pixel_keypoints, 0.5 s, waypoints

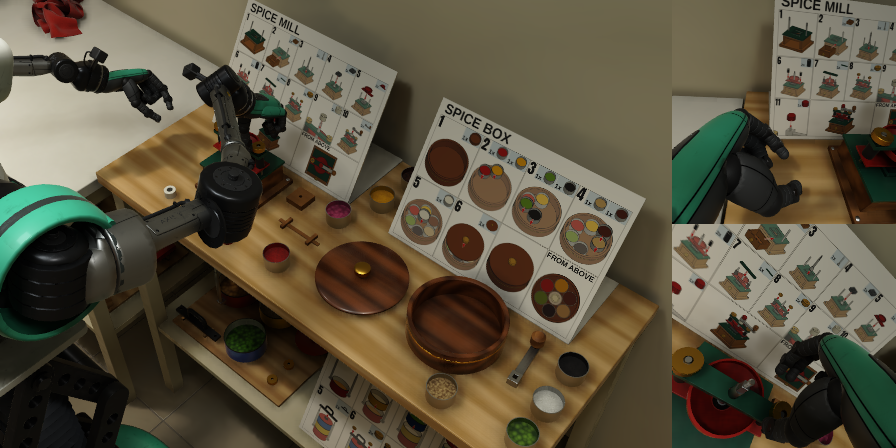R -152 -175 1663, 0 69 72, 66 -54 52, 48, tips 14 12 125, 24 75 125, 7 75 125, -10 40 66, -21 39 60. L -374 -244 1755, 60 73 32, -47 65 -59, 15, tips 15 -26 124, 15 -69 125, 7 -43 74, -10 -41 66, -21 -39 59. Base. Camera 1231, 0 -69 -72

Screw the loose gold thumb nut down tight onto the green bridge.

R434296503427378505446357501t501512499i500500500m500500500r500500499l500500500 L288264500322336501330324499t500500500i500500500m500500500r500500500l500500500 B500500500
